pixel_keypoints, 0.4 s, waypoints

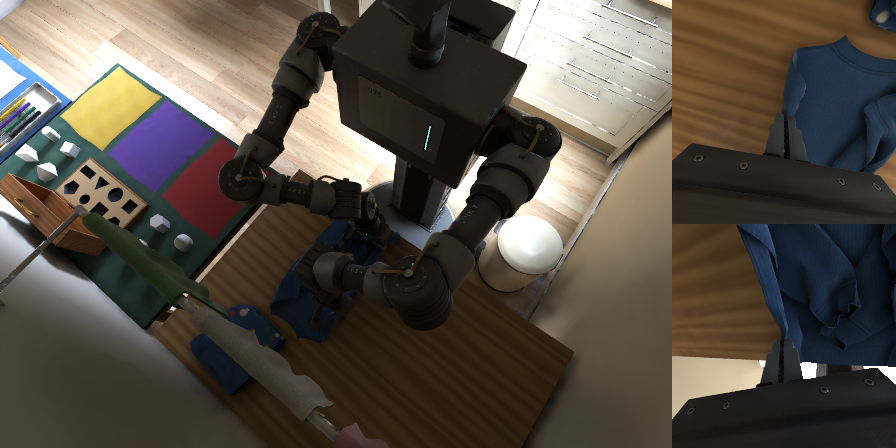R 129 60 1160, 36 50 78, -71 -39 58, 3. L 4 226 1082, 16 46 87, -77 -49 41, 3. Base. Camera 1949, -8 -37 -93

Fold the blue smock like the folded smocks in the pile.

R513482532535520516531518514 L472576536481603526485607528 B500500500
